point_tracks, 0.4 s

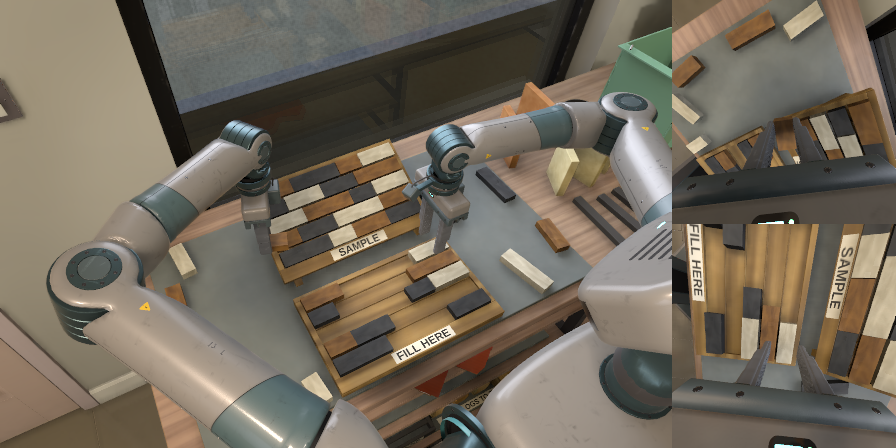R 213 31 1098, 2 65 76, -43 -68 59, 49. L -147 34 1023, 2 64 77, -14 -76 63, 33. Base. Camera 957, -2 -64 -77
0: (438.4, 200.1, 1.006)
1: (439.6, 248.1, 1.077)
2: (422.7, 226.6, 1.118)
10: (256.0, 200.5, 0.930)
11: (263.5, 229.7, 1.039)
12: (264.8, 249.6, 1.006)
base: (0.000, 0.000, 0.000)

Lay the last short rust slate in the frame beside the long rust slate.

0: (450.1, 162.4, 1.077)
1: (450.1, 209.6, 1.148)
2: (434.3, 190.4, 1.189)
10: (300.6, 192.1, 0.906)
11: (304.0, 229.3, 1.005)
12: (305.9, 236.9, 0.992)
